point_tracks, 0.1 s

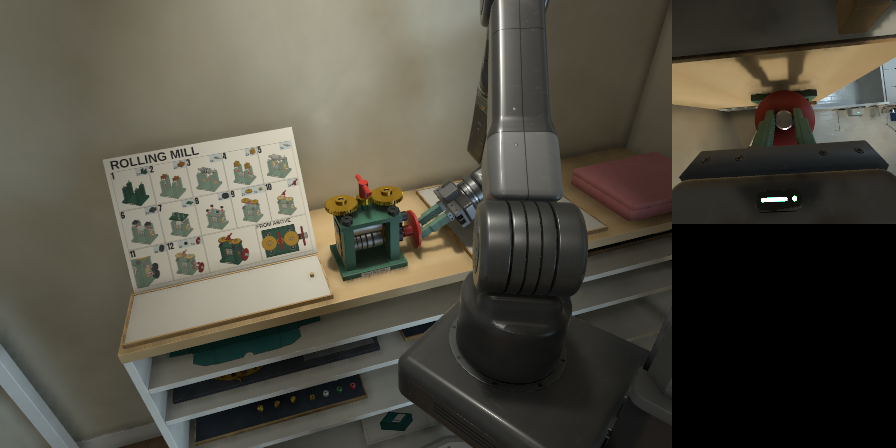R 195 9 998, -80 59 14, 24 52 -82, 25. Camera 629, -9 -83 -55
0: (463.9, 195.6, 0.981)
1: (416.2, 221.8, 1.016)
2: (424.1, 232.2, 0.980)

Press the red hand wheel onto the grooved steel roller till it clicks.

0: (461.7, 196.2, 0.980)
1: (416.1, 225.1, 1.005)
2: (419.6, 229.8, 0.988)
